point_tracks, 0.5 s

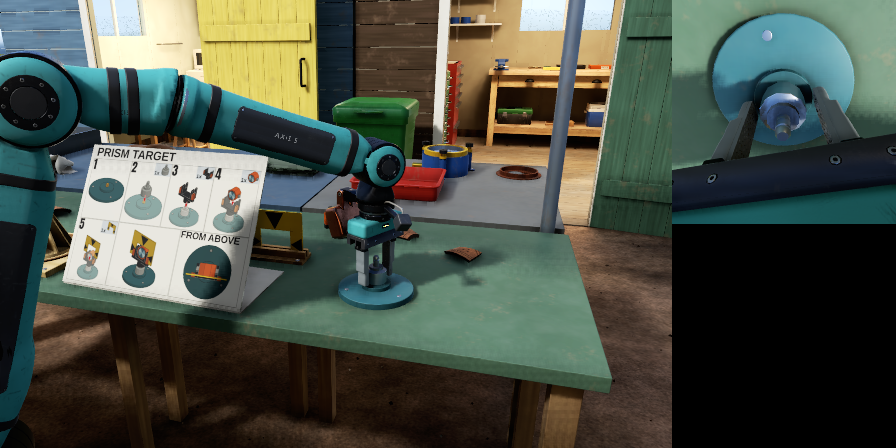R 78 98 1041, 2 94 34, -73 24 -64, 58. Base. Camera 484, -1 -94 -34
0: (375.1, 215.1, 1.001)
1: (387.7, 267.0, 1.066)
2: (360.7, 278.8, 1.017)
base: (0.000, 0.000, 0.000)

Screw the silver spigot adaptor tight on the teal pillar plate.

0: (375.1, 215.0, 1.001)
1: (378.7, 269.3, 1.056)
2: (370.1, 276.1, 1.027)
